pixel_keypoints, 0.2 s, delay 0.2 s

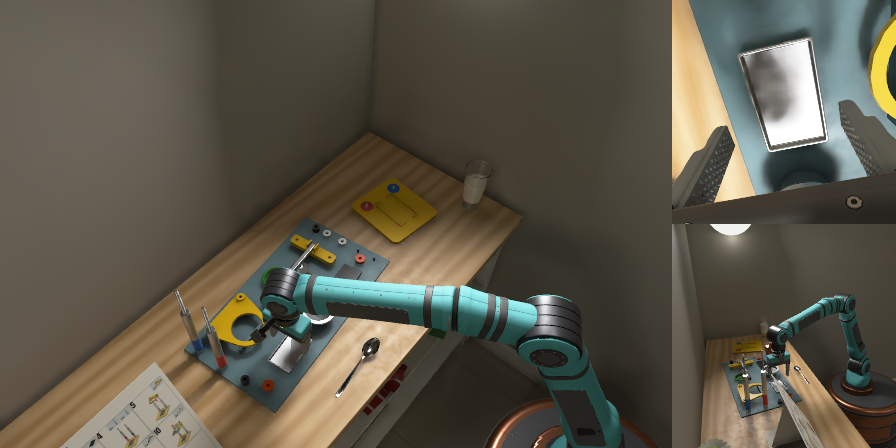R -115 288 1410, 0 63 77, -85 -41 33, 83. Base. Camera 1347, 0 -64 -77

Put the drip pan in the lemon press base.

R450639510470690509437660509 B500500500
